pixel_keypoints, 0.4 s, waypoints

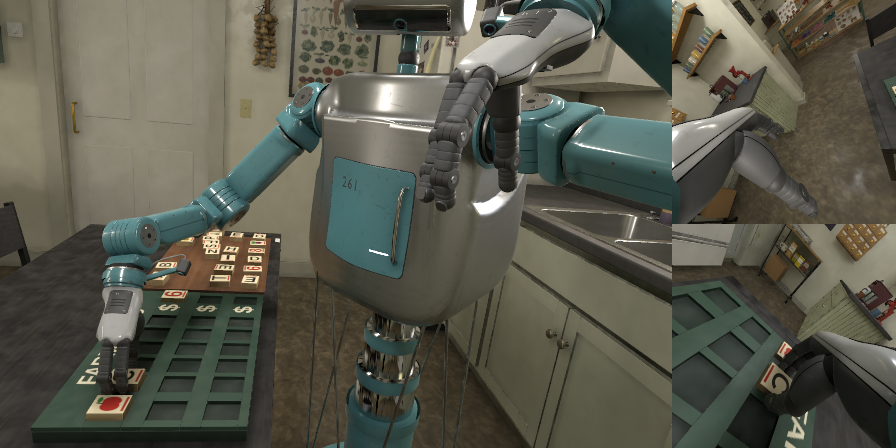R -335 240 681, -8 96 27, 11 28 -95, 38, tips 15 20 124, 21 73 125, 4 73 125. L 113 -33 348, -9 96 27, 73 -12 68, 96, tips 15 12 123, 21 -106 124, 4 -106 125. Base. Camera 1234, 9 -96 -27

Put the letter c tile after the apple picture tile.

R287608502297692509284730493t500494500i500507500m500506500 L666199500 B500500500
